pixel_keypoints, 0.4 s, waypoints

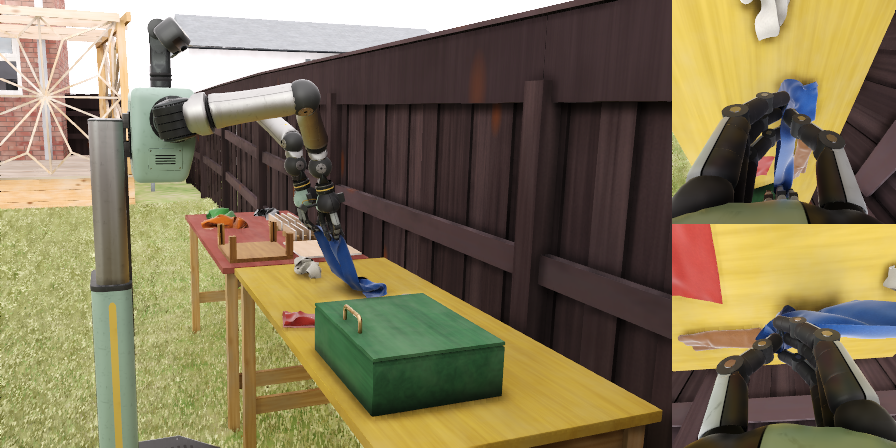R -3 35 2094, 20 94 26, -34 -19 92, 0, tips 0 -11 144, 23 -2 145, 0 7 148, -23 -2 145. L -73 7 2264, 30 91 29, 89 -37 26, 0, tips 0 7 146, 23 -3 146, 0 -10 149, -23 1 146. Base. Camera 634, 1 -98 -18

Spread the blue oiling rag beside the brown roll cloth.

R493458501501510501499508501t500506497i500500500m500492497r500500500 L472451500485494501478499500t500489495i500502499m500511496r500502499 B500500500
